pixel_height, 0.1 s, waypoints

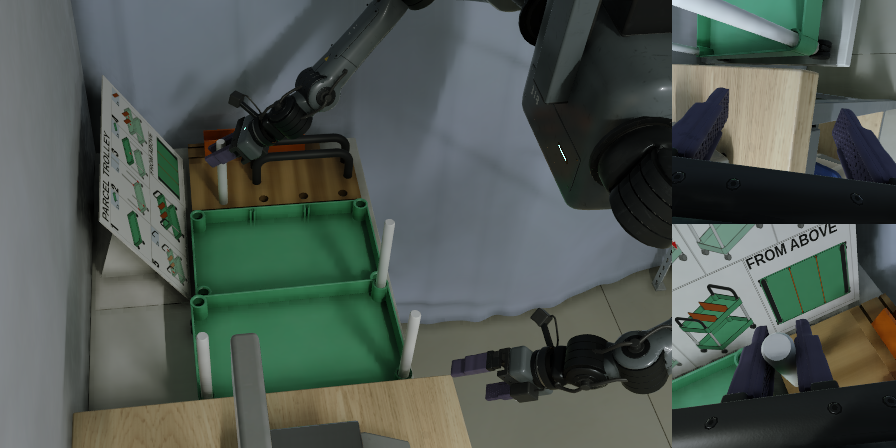R -179 1380 1445, -76 64 10, 13 0 99, 23. L 314 1333 872, -71 66 24, 69 72 4, 94. Base. Camera 1519, 4 74 67, 100 -6 0

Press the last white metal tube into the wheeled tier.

R213142174500500500477 L475379186500500499500 B500500500
